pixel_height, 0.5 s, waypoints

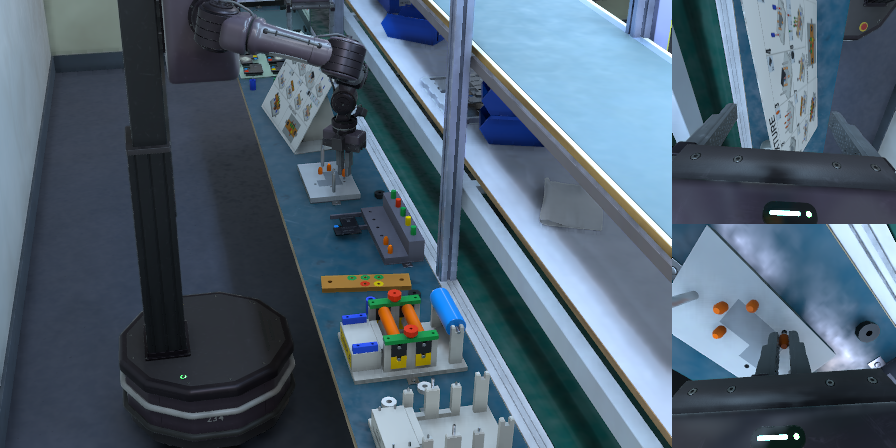R 22 1188 2488, 0 100 0, 88 0 -48, 11. L -76 922 2889, 0 100 0, -99 0 -11, 110. Base. Camera 1238, 0 48 88, 100 0 0

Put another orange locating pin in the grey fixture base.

R343179023500500500489 L309030316 B500500500
